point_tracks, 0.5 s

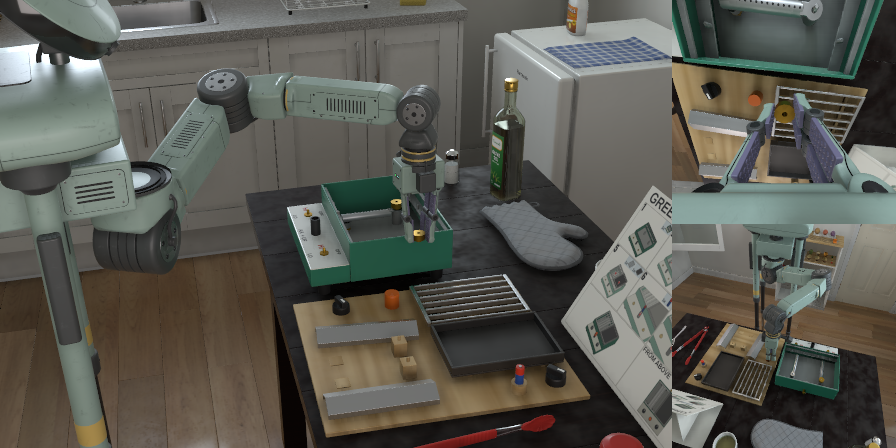R 156 13 1702, 4 89 44, 95 -17 25, 23. Base. Camera 939, -4 -89 -45
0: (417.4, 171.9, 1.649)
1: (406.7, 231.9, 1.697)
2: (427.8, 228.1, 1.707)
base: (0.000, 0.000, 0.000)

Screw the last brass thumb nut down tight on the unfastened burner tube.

0: (413.5, 149.3, 1.737)
1: (411.8, 207.1, 1.783)
2: (415.3, 203.0, 1.799)
